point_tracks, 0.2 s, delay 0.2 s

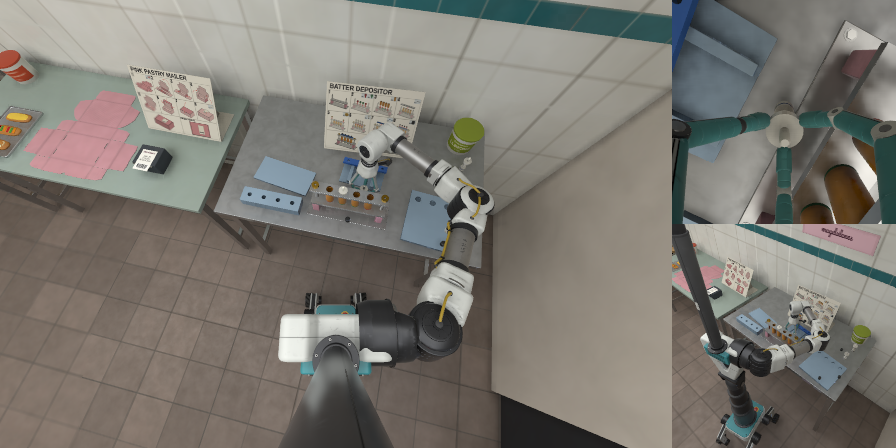R 121 -155 1142, 0 36 93, -29 89 -34, 31, tips 0 -21 199, 19 12 199, -18 11 199. Base. Head 0 69. Camera 1095, 0 -36 -93
0: (365.7, 172.5, 1.030)
1: (364.3, 182.5, 1.151)
2: (361.3, 192.4, 1.134)
3: (0.000, -0.021, 0.199)
4: (0.019, 0.012, 0.199)
5: (-0.018, 0.011, 0.199)
base: (0.000, 0.000, 0.000)
head: (0.000, 1.198)

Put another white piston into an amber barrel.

0: (362.0, 156.0, 0.944)
1: (360.4, 170.2, 1.062)
2: (358.1, 177.6, 1.050)
3: (0.000, -0.012, 0.196)
4: (0.006, 0.002, 0.195)
5: (-0.006, 0.004, 0.195)
